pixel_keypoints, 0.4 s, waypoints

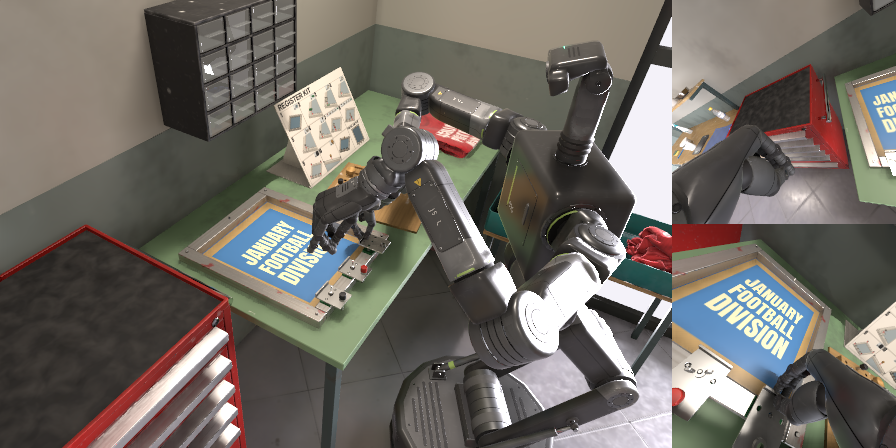R 78 31 1446, 8 84 53, -86 -21 46, 0, tips 15 39 124, 23 54 125, 7 54 125, -10 43 56, -22 42 51. L -1 27 900, -5 79 61, 100 5 2, 0, tips 13 -48 121, 21 -45 123, 5 -51 125, -12 -51 122, -28 -88 110. Base. Camera 975, 5 -79 -61

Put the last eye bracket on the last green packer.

R524466506t502511496i499494498m499496498r500500499l501499501 L502437500505522500492521500t508466477i498518490m500512493r500500500l500501501 B500500500
